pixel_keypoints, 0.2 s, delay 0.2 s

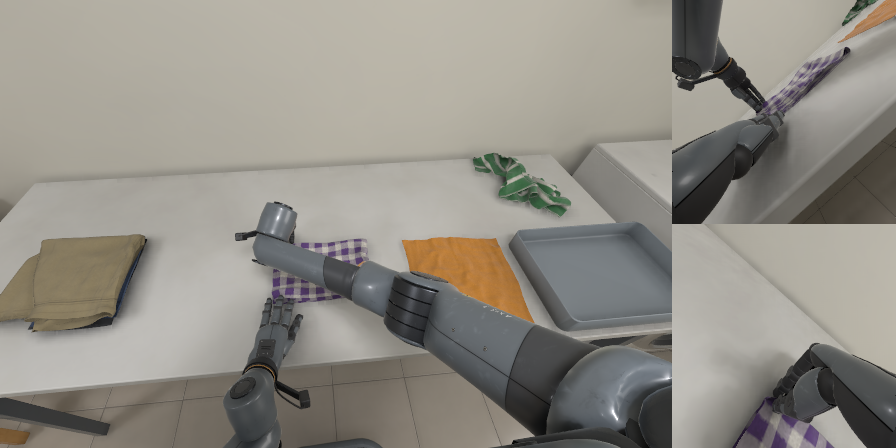R -156 52 837, 1 68 73, -15 -72 68, 0, tips 16 37 125, 24 52 125, 6 51 126, -13 48 121. L -129 291 707, -2 43 90, -1 90 -43, 28, tips 58 -103 74, 33 -143 96, 6 -153 101, -22 -145 97. Base. Head -7 49. Camera 1488, 0 -66 -75

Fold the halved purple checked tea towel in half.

R439479507t502516495i499492497m500497497r500503500 L438672504445693504447665500t500500500i500500500m500506506r500500500 B500500500
